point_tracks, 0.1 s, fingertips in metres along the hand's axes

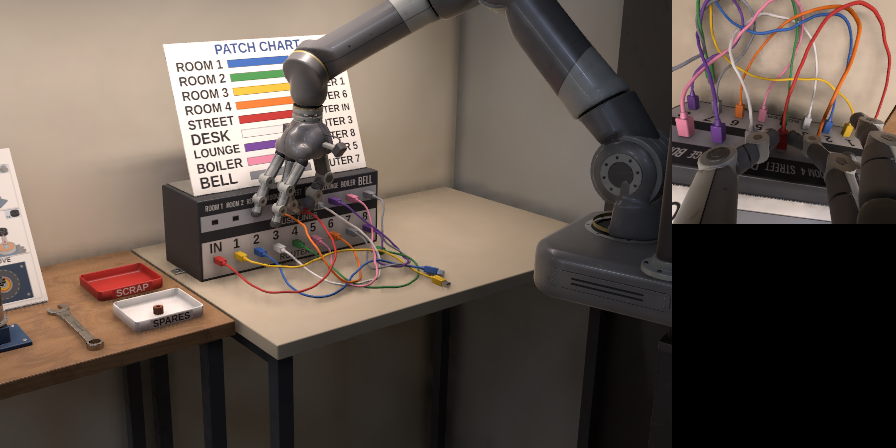R -67 -43 1738, -6 92 38, -72 22 -65, 8, tips 0 -18 175, 30 95 176, 0 13 177, -30 95 176. Base. Camera 604, 0 -96 -29
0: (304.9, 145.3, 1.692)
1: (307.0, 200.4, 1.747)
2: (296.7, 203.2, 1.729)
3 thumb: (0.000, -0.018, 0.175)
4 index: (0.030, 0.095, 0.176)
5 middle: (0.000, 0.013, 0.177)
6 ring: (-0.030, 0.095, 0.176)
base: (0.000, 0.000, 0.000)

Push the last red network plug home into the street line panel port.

0: (304.7, 145.4, 1.693)
1: (305.1, 200.4, 1.748)
2: (297.7, 202.5, 1.735)
3 thumb: (0.000, -0.013, 0.173)
5 middle: (0.000, 0.005, 0.174)
